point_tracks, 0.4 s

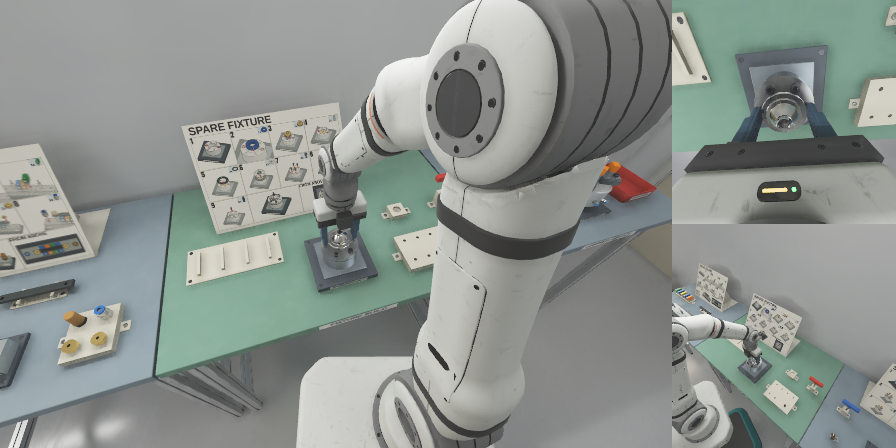R 8 30 684, 0 66 75, 96 -22 19, 63. Camera 1489, 0 -65 -76
0: (339.0, 200.3, 0.593)
1: (322.0, 239.2, 0.676)
2: (354.3, 231.5, 0.692)

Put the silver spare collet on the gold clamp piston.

0: (338.9, 203.3, 0.599)
1: (323.7, 241.1, 0.682)
2: (352.5, 234.2, 0.697)
